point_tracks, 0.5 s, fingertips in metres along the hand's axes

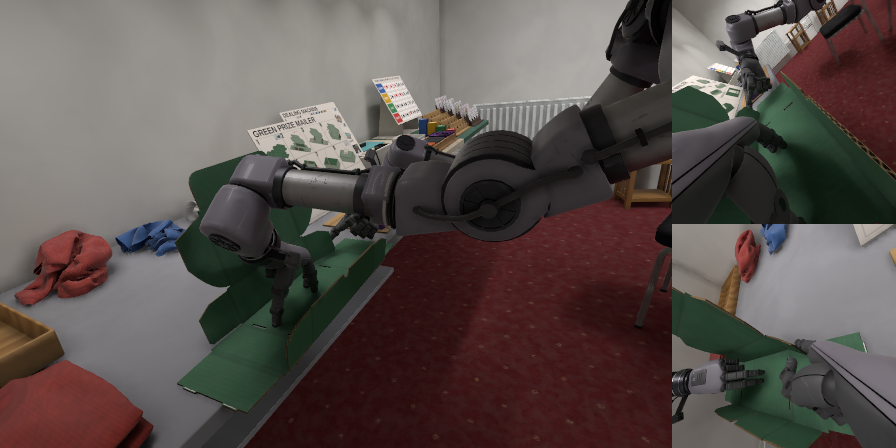R 46 10 794, -10 47 -88, -68 61 40, 0, tips 31 82 89, 30 144 96, 5 40 64, -11 38 58, -27 36 55. L -72 134 667, 2 91 42, -42 39 -82, 96, tips 15 10 123, 25 -99 126, 5 -106 125, -11 -40 66, -27 -38 59. Base. Camera 1150, -11 -93 -36
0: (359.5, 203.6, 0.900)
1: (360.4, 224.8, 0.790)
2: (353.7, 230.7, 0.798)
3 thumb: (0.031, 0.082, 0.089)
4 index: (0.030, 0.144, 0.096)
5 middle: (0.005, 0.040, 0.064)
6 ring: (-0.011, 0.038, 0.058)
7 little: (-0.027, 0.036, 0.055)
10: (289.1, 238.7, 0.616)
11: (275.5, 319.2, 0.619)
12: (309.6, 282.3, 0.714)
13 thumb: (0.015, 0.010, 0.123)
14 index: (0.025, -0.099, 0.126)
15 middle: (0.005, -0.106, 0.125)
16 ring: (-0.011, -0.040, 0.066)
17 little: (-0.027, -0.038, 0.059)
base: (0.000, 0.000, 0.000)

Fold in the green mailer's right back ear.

0: (356.4, 203.8, 0.878)
1: (371.7, 223.8, 0.770)
2: (364.7, 230.5, 0.774)
3 thumb: (0.031, 0.083, 0.089)
4 index: (0.031, 0.152, 0.085)
5 middle: (0.005, 0.041, 0.064)
10: (292.6, 245.4, 0.618)
11: (280.9, 323.4, 0.625)
12: (310.9, 290.7, 0.710)
13 thumb: (0.015, 0.008, 0.123)
14 index: (0.024, -0.090, 0.128)
17 little: (-0.027, -0.037, 0.060)
